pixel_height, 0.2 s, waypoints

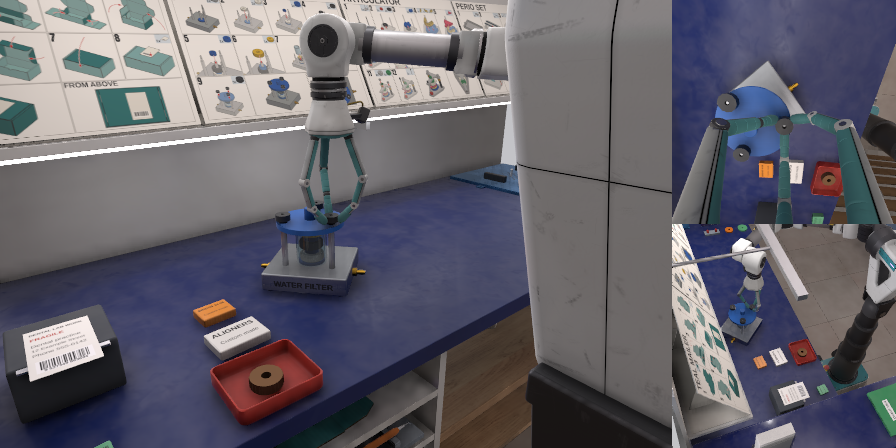R -13 268 769, 0 100 0, 22 0 -97, 21, tips 0 -16 198, 15 8 199, -15 10 199. Base. Camera 408, -1 35 94, 100 2 0

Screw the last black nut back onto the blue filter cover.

R330214142500575500486t500512496i484492494m517488493 B500500500
